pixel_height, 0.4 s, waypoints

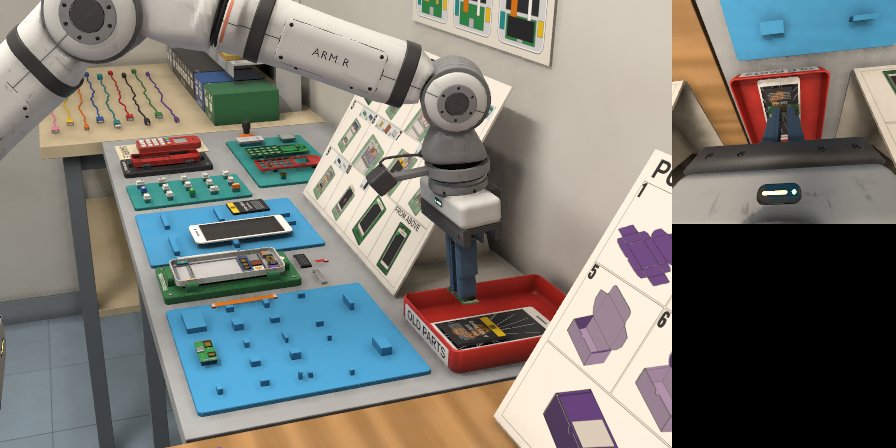R 144 423 885, 10 99 3, -31 0 95, 8. Base. Camera 492, 0 37 93, 100 0 0

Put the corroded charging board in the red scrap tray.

R473296054500500499497 B500500500
